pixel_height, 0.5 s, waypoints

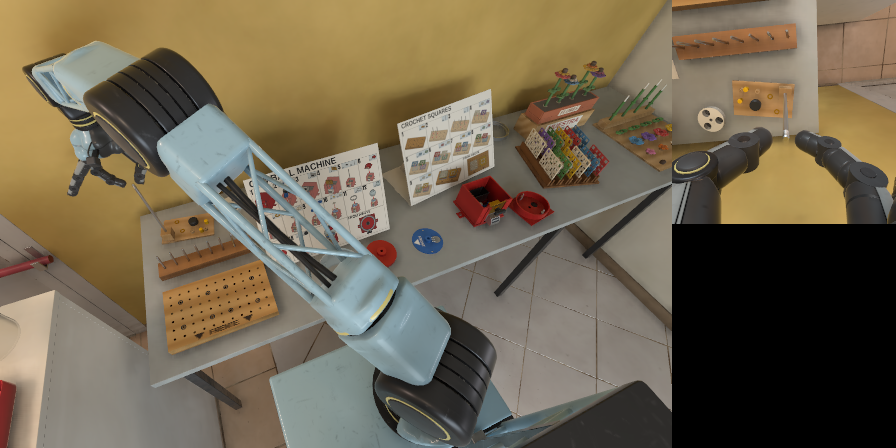R -558 629 630, 0 100 0, -97 0 -24, 22, tips 0 -24 176, 30 125 157, 0 22 178, -30 124 157. Base. Camera 919, 0 80 60, 100 0 0

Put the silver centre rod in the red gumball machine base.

R138192224500500500501t500500500i500500501m500500500r500500500 B500500500
